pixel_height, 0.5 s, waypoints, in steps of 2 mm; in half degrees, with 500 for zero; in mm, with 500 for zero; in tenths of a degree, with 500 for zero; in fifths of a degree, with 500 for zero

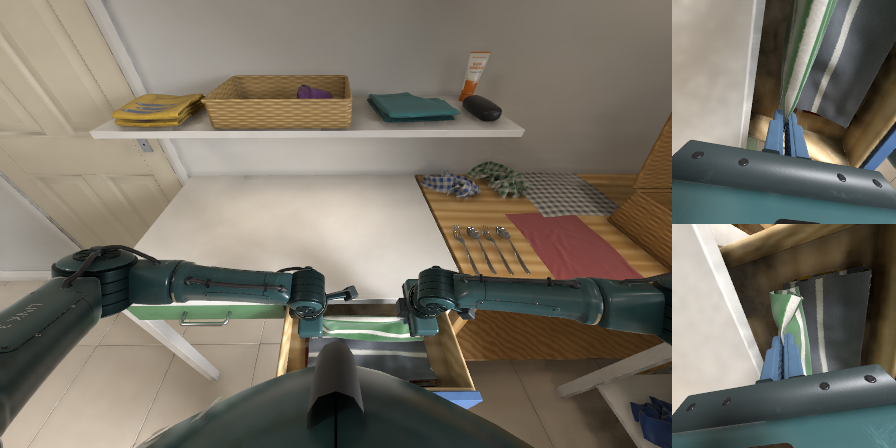R 180 577 275, 0 98 21, 1 21 -98, 4. L -53 572 270, -1 98 21, 3 21 -98, 5. Base. Head 0 43. Camera 1403, 0 68 73, 100 0 0

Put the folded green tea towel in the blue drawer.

R408342396506500500502 L313342398505500500495 B500500500 E501499
